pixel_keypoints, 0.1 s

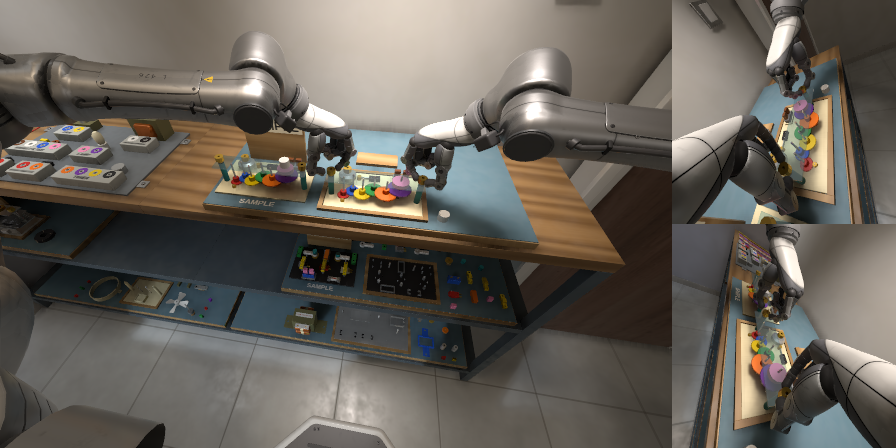R 175 -85 558, 1 69 73, -70 -52 50, 4, tips 17 37 122, 18 66 123, 7 47 71, -10 43 64. L -13 -110 577, -2 69 73, -89 32 -32, 10, tips 17 -32 122, 18 -70 123, 7 -47 79, -11 -44 70. Base. Camera 1296, 0 -68 -73

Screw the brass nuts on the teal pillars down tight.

R600353501586440501582432501t500505498i501494498m500500498r500501498 L492338501489425498496416505t501495500i500500501m500499502r500500501 B500500500
